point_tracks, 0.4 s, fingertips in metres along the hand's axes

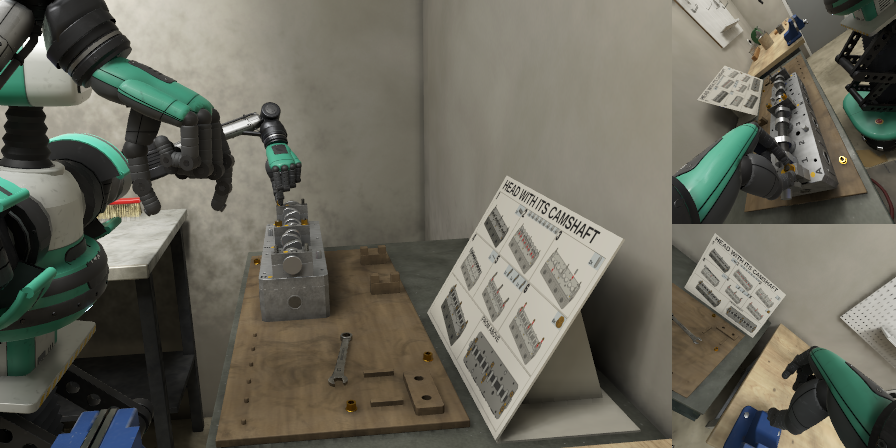R -144 -24 604, 5 97 25, 100 -6 6, 30, tips 15 16 125, 15 78 126, 6 44 74, -10 40 66, -22 39 59. L -137 -60 1536, 7 98 20, -32 -17 93, 2, tips 16 -33 124, 16 -56 125, 7 -45 63, -10 -42 56, -22 -42 51. Base. Camera 1341, -5 -97 -26
0: (170.3, 69.2, 0.574)
1: (157.9, 199.4, 0.603)
2: (210.8, 196.3, 0.606)
3 thumb: (0.015, 0.016, 0.125)
4 index: (0.015, 0.078, 0.126)
5 middle: (0.006, 0.044, 0.074)
6 ring: (-0.010, 0.040, 0.066)
7 little: (-0.022, 0.039, 0.059)
10: (274.7, 149.0, 1.512)
11: (277.9, 197.7, 1.547)
12: (280.1, 198.9, 1.526)
13 thumb: (0.016, -0.033, 0.124)
14 index: (0.016, -0.056, 0.125)
15 middle: (0.007, -0.045, 0.063)
16 ring: (-0.010, -0.042, 0.056)
17 little: (-0.022, -0.042, 0.051)
base: (0.000, 0.000, 0.000)

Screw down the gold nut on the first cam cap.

0: (170.3, 69.4, 0.573)
1: (157.8, 199.7, 0.603)
2: (210.9, 196.5, 0.605)
7 little: (-0.021, 0.039, 0.060)
10: (273.6, 148.1, 1.509)
11: (275.1, 197.1, 1.541)
12: (283.4, 197.2, 1.530)
13 thumb: (0.016, -0.031, 0.124)
14 index: (0.016, -0.058, 0.125)
